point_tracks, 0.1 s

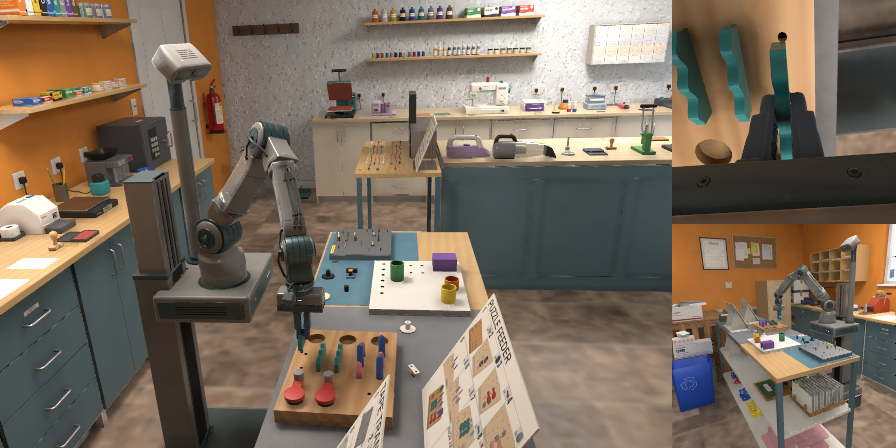R -81 273 1330, 4 94 35, -99 -1 14, 9. Base. Camera 814, -4 -94 -34
0: (299.5, 289.4, 1.289)
1: (308.1, 332.7, 1.328)
2: (296.5, 332.2, 1.332)
base: (0.000, 0.000, 0.000)

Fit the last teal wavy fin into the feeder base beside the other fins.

0: (299.0, 301.4, 1.293)
1: (307.0, 344.3, 1.332)
2: (296.6, 343.9, 1.336)
